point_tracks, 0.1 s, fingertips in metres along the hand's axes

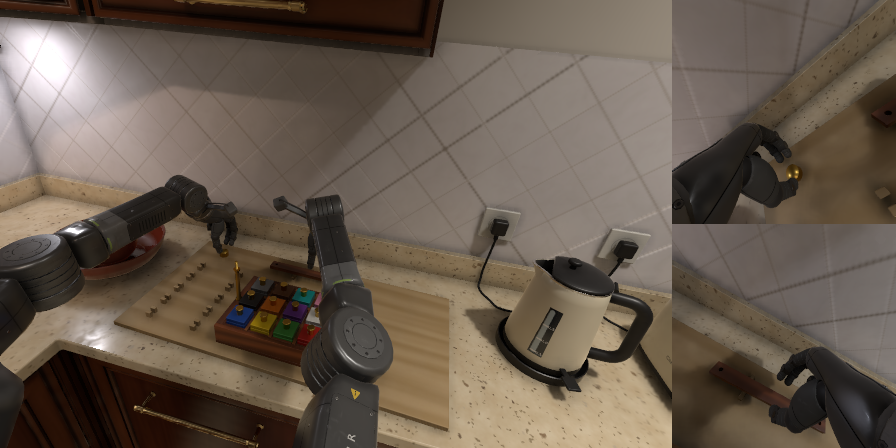R -54 87 873, -24 82 52, 28 -45 85, 36, tips 15 21 125, 24 71 125, 6 71 125, -10 40 66, -22 39 60. L -310 58 958, -8 87 48, -28 45 -85, 29, tips 15 -25 124, 24 -69 126, 6 -69 125, -10 -40 66, -21 -39 60. Base. Camera 588, 8 -87 -49
0: (324.4, 218.2, 0.812)
1: (309.8, 263.5, 0.850)
2: (317.2, 251.8, 0.897)
3 thumb: (0.015, 0.021, 0.125)
4 index: (0.024, 0.071, 0.125)
5 middle: (0.006, 0.071, 0.125)
6 ring: (-0.010, 0.040, 0.066)
7 little: (-0.022, 0.039, 0.060)
10: (219.7, 205.0, 0.900)
11: (218.3, 248.2, 0.937)
12: (228.1, 239.4, 0.979)
13 thumb: (0.015, -0.025, 0.124)
14 index: (0.024, -0.069, 0.126)
15 middle: (0.006, -0.069, 0.125)
16 ring: (-0.010, -0.040, 0.066)
17 little: (-0.021, -0.039, 0.060)
base: (0.000, 0.000, 0.000)

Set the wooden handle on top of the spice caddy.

0: (324.4, 220.9, 0.819)
1: (310.4, 265.1, 0.860)
2: (317.0, 254.4, 0.902)
3 thumb: (0.016, 0.026, 0.124)
4 index: (0.024, 0.069, 0.124)
5 middle: (0.006, 0.069, 0.124)
6 ring: (-0.010, 0.040, 0.065)
7 little: (-0.021, 0.039, 0.060)
10: (219.7, 205.0, 0.900)
11: (218.3, 248.3, 0.937)
12: (228.2, 239.4, 0.979)
13 thumb: (0.015, -0.024, 0.124)
